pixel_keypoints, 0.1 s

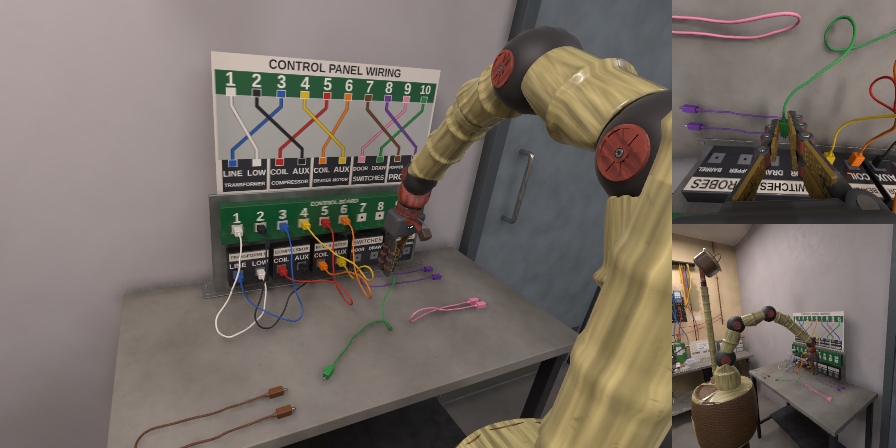R 146 115 1063, -19 81 55, -86 14 -50, 13. Base. Camera 612, 8 -91 -40

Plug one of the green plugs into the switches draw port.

R558503531551552528545553536 B500500500
